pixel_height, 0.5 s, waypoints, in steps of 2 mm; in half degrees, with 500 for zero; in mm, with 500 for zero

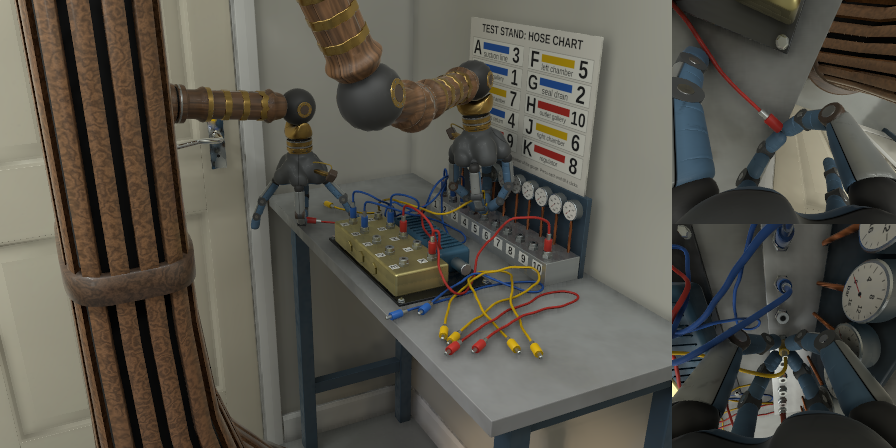R 316 558 1462, 14 99 4, 92 -12 -38, 16, tips 0 -19 176, 16 -1 176, 0 16 176, -17 0 176. L -94 631 1554, 0 100 0, -4 0 -100, 0, tips 0 10 161, 127 0 171, 0 -9 159, -116 0 177. Camera 1485, -1 38 93, 100 3 0

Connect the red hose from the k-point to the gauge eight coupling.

R482185485500500500547t500483503i531502503m501530503r481500504 L317196461494515487500t500484487i488500506m500523479r500500500
